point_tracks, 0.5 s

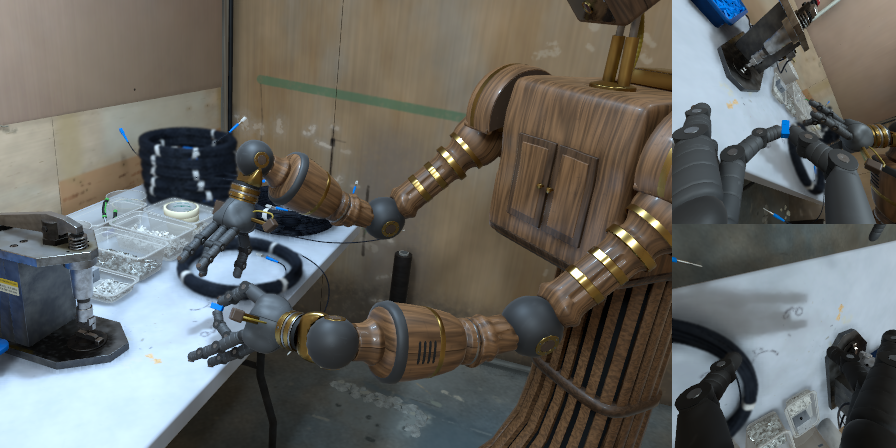R -230 92 1174, -29 96 1, -40 -11 -91, 99, tips 0 -60 145, 23 103 129, 0 57 146, -23 103 129. L -190 144 977, -80 -11 59, 31 -92 24, 3, tips 0 13 144, 23 -86 142, 0 -8 146, -23 -86 142. Camera 1381, 7 -93 -36
0: (237.8, 211.7, 1.172)
1: (237.2, 269.8, 1.228)
2: (202.7, 267.6, 1.120)
3: (0.000, -0.060, 0.145)
4: (0.023, 0.103, 0.129)
5: (0.000, 0.057, 0.146)
6: (-0.023, 0.103, 0.129)
10: (274.0, 324.2, 0.905)
11: (224.0, 302.0, 0.979)
12: (219.0, 315.2, 0.974)
13: (0.000, 0.013, 0.144)
14: (0.023, -0.086, 0.142)
15: (0.000, -0.008, 0.146)
16: (-0.023, -0.086, 0.142)

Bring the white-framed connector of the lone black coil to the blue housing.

0: (247.1, 202.4, 1.260)
1: (250.6, 252.3, 1.334)
2: (216.9, 256.9, 1.229)
4: (0.023, 0.102, 0.129)
5: (0.000, 0.058, 0.146)
6: (-0.023, 0.102, 0.130)
10: (273.5, 326.8, 0.901)
11: (222.7, 305.4, 0.974)
12: (218.4, 316.9, 0.969)
13: (0.000, 0.001, 0.138)
14: (0.023, -0.087, 0.141)
15: (0.000, 0.012, 0.135)
16: (-0.023, -0.087, 0.141)
